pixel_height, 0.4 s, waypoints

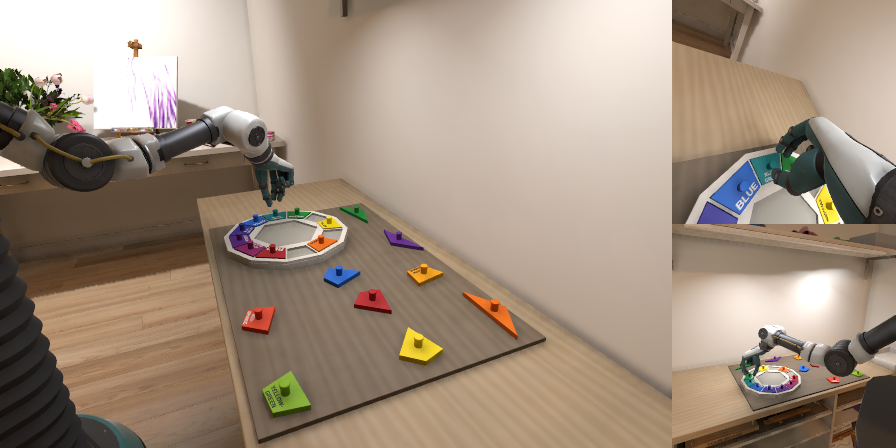R -173 327 943, 0 100 4, 35 -4 94, 22, tips 15 29 124, 24 66 126, 7 66 126, -10 41 66, -21 39 60. Base. Camera 407, -1 39 92, 100 3 0

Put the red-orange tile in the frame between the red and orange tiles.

R272195085500500500499t500500500i500499500m500500500r500500499l500500500 B500500500
